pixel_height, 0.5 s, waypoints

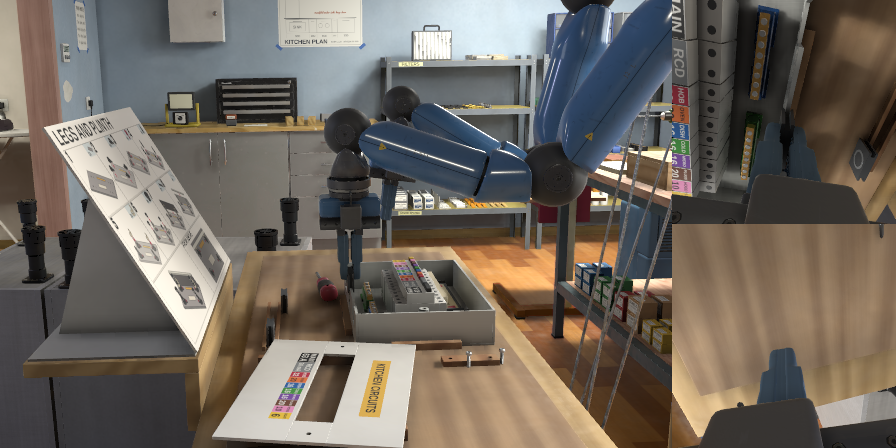R 98 298 1532, -14 99 -1, -99 -14 -5, 0. L 18 324 1185, 0 100 1, -100 0 -5, 9. Base. Camera 414, 0 20 98, 100 1 0

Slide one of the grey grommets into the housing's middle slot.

R385212116 L349278075500500500491 B500500500
